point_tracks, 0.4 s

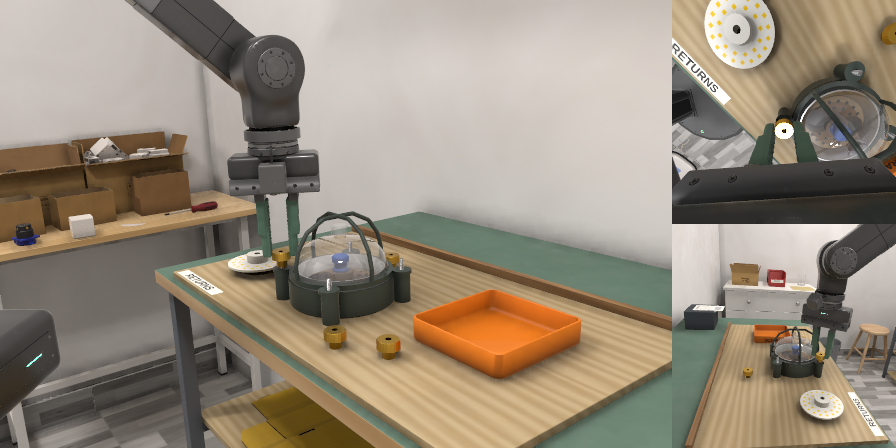R -72 29 799, 5 97 25, 100 -5 1, 23. Camera 298, -5 -97 -24
0: (272.7, 152.8, 0.770)
1: (262.9, 245.9, 0.799)
2: (296.0, 244.2, 0.800)

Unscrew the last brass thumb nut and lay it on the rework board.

0: (272.5, 152.6, 0.770)
1: (274.1, 246.7, 0.792)
2: (284.6, 242.9, 0.807)
